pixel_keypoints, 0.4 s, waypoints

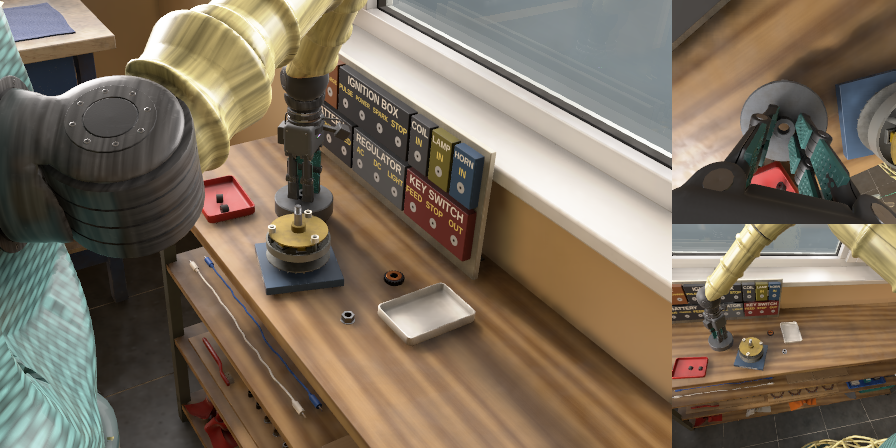R -62 -72 1607, -3 84 55, -32 51 -80, 25. Base. Camera 898, 2 -84 -55

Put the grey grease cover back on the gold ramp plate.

R466293435467380432464387443
